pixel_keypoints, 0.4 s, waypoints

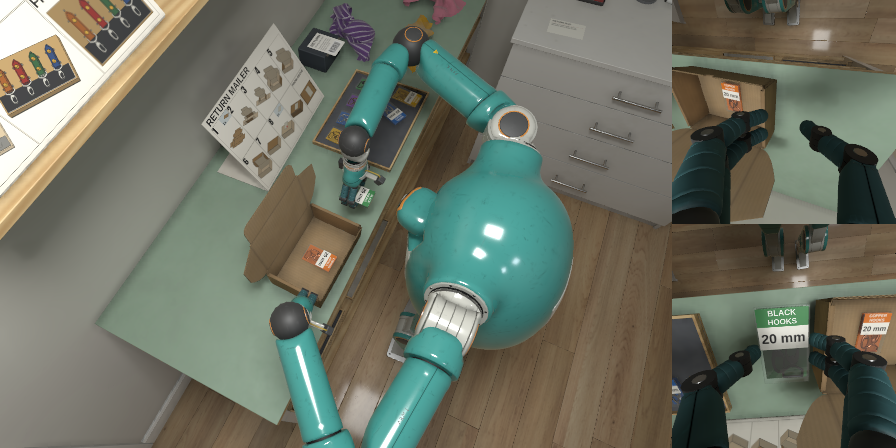R 58 -90 1210, 7 43 90, -46 81 -35, 51, tips 0 -34 145, 12 34 147, -12 35 146. L -83 213 1028, 1 14 99, -42 90 -13, 35, tips 0 26 146, 12 -25 147, -12 -25 147. Base. Camera 2032, -5 -43 -90

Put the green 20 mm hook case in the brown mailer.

R482489467491506468482532471t500513497i500490498m500491498 L459637501461646501468618500i500500500m500500500 B500500500
